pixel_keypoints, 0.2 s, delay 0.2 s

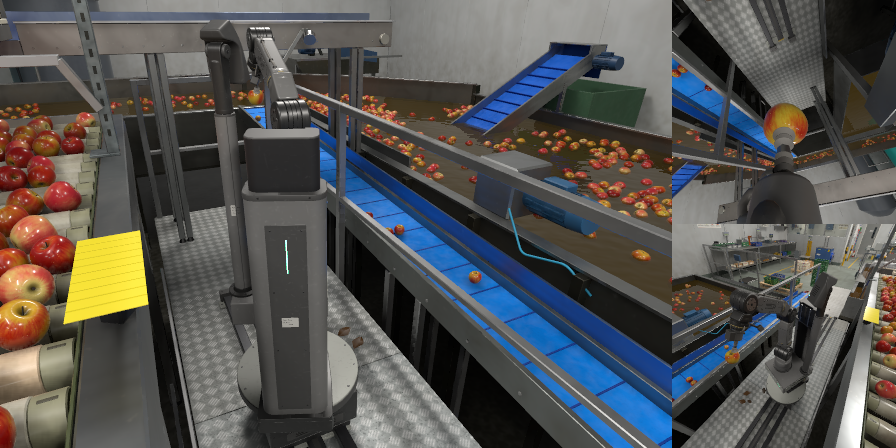R -281 -469 1516, -19 60 78, -96 6 -28, 0. Base. Camera 1395, 0 -90 -44

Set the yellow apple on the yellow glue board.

R422257500423302500418301500 B404460633
